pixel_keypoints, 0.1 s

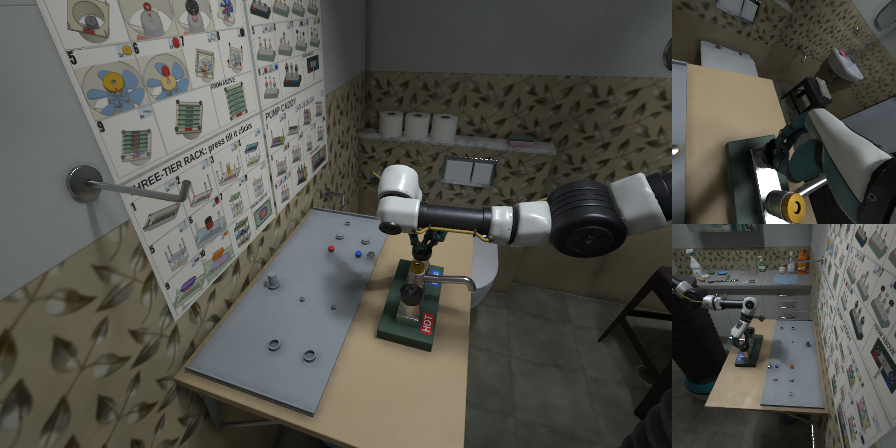R 214 51 838, 3 83 55, 87 -29 39, 16, tips 13 31 124, 24 62 125, 6 61 124, -10 43 56, -22 42 51. Base. Camera 638, -3 -84 -55

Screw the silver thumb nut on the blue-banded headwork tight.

R591465500581531503588527496t502508498i499496499m500497499r500500500l500500500
